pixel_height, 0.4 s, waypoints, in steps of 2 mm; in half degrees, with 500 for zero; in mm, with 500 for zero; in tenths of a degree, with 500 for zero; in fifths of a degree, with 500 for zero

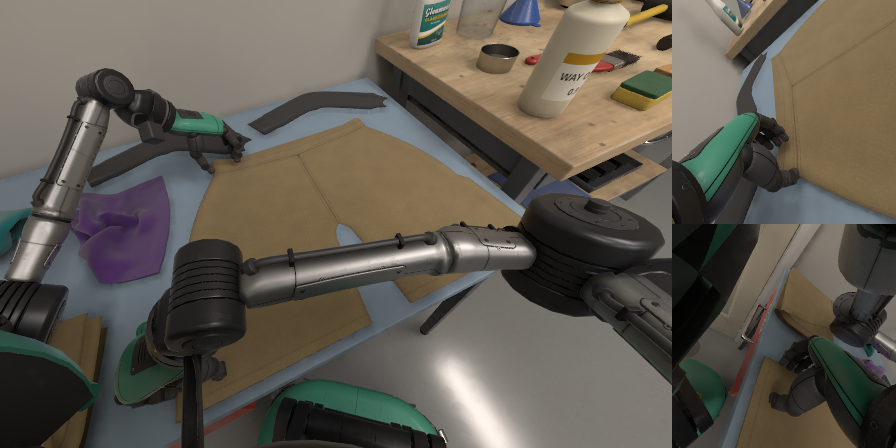R -199 374 28, 0 100 0, -97 0 -25, 45, tips 15 17 124, 21 77 125, 4 77 125, -12 78 122, -28 80 109. L -272 375 449, -4 100 4, -77 -1 -64, 45, tips 15 -17 125, 21 -77 125, 4 -77 125, -12 -78 122, -27 -79 109. Base. Head 12 42. Camera 1205, -4 81 58, 100 4 0

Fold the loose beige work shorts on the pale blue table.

R197381409500500500501t500500500i500500500m500500500r500501500l500501500 L224165408500500500501t500500500i500501501m500500501r500499500l500500500 B500500500 E500500
